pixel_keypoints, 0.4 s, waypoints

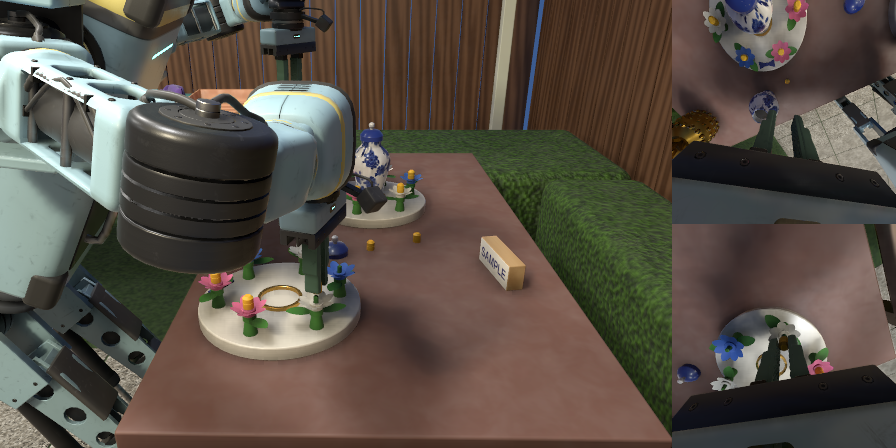R -26 74 740, 1 92 40, -35 38 -86, 13. L -95 -279 1149, 0 92 40, -67 30 -68, 22. Base. Camera 461, -1 -92 -40

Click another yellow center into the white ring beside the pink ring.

R477459501482577498475591506 L451208500 B500500500
